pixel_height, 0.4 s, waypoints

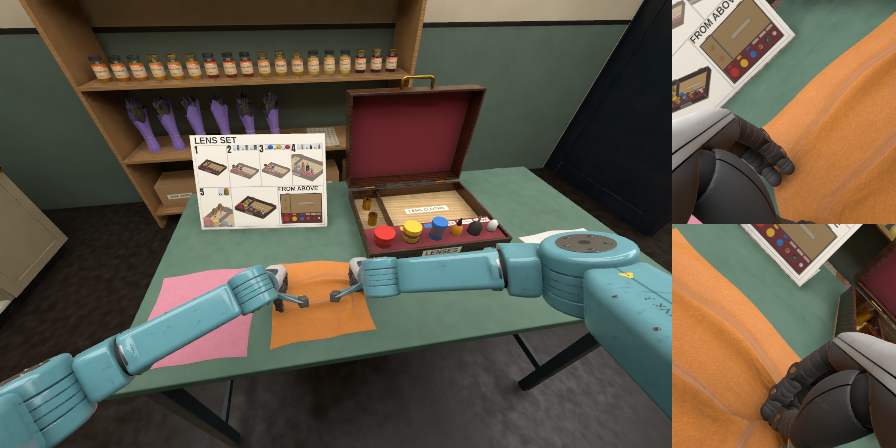R 56 581 388, 0 100 0, -10 -1 100, 0, tips 15 50 120, 24 50 124, 5 56 125. L -139 580 365, 0 100 1, 9 1 -100, 45, tips 15 -17 124, 21 -77 125, 4 -77 125. Base. Head -5 42. Camera 595, 0 67 74, 100 0 0

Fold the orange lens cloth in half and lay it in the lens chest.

R356289013500500500500t504517491i496487493m500491495 L281297010499500500501t500500500i500499500m501499501 E501500
